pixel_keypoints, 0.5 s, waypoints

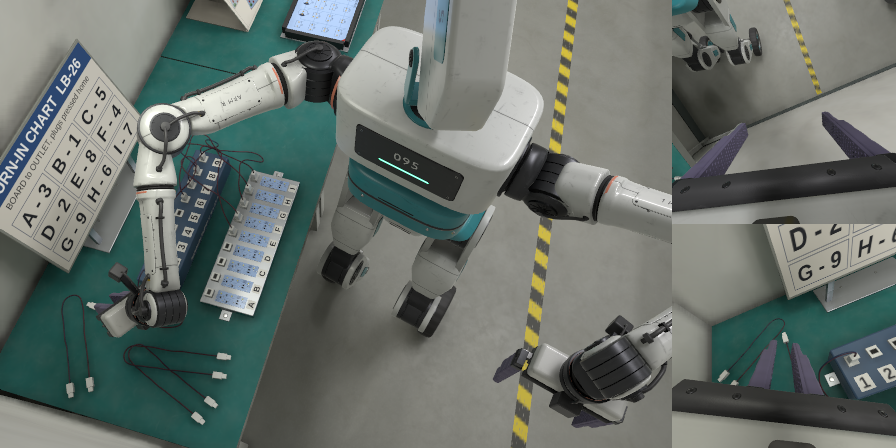R -468 165 1116, -68 9 73, 60 -51 62, 25. L 334 284 893, -2 43 90, 86 47 -20, 128. Base. Camera 1183, 2 -42 -91

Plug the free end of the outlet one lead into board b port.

R302631550274643551283614542 L730738501 B500500500
